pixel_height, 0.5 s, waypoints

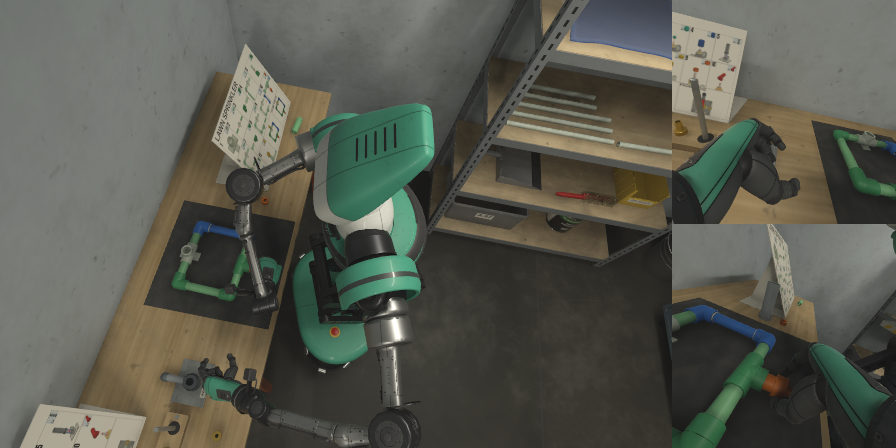R -168 1282 432, -28 92 27, 22 -21 95, 17, tips 15 24 124, 16 68 126, 7 45 62, -10 43 56, -22 42 51. L -249 1204 140, -21 64 74, 97 8 21, 30, tips 15 -16 124, 15 -78 125, 7 -43 74, -10 -40 66, -21 -39 59. Base. Camera 1305, 6 90 42, 100 -7 0

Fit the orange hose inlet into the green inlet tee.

R256268021500500500485t502514497i502487497m500500500r500500500l501499500 L217359100t500500500i500500500m500500499r500500499l500500500 B500500500
